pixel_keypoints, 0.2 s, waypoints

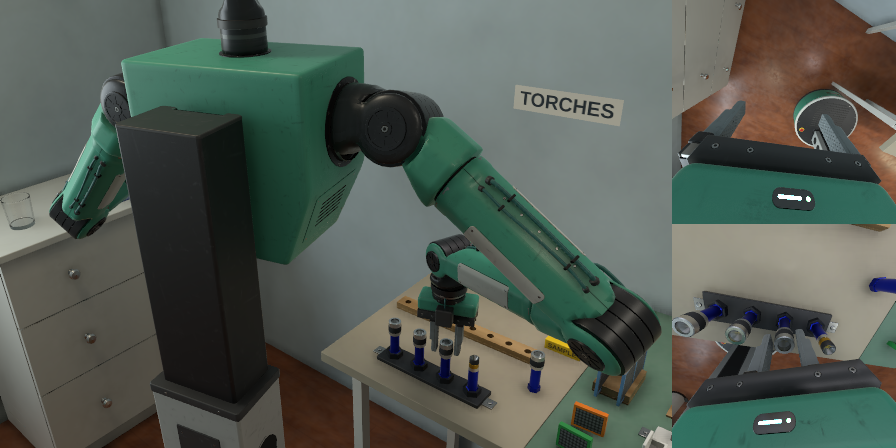R 222 246 1271, 4 89 45, 94 13 -33, 34. L -366 -77 1705, 4 90 44, 89 17 -42, 110. Base. Camera 1661, -4 -90 -44

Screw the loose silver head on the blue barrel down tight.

R611605500595682490621677510 L359394500384462500346451500 B500500500
